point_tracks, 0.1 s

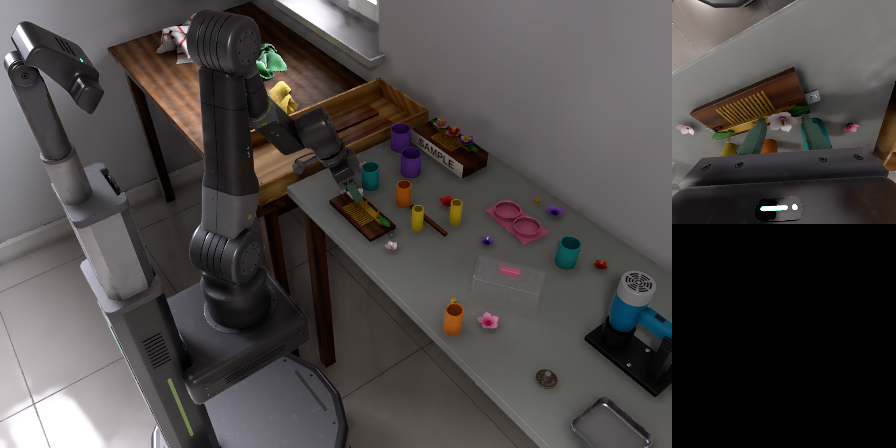R 45 -86 1579, 40 59 70, -28 -65 71, 50. Base. Camera 1068, -5 -73 -69
0: (333.9, 157.0, 1.495)
1: (357.3, 197.6, 1.554)
2: (348.9, 180.5, 1.604)
base: (0.000, 0.000, 0.000)

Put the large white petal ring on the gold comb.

0: (333.9, 157.0, 1.495)
1: (357.6, 198.2, 1.552)
2: (348.6, 179.8, 1.606)
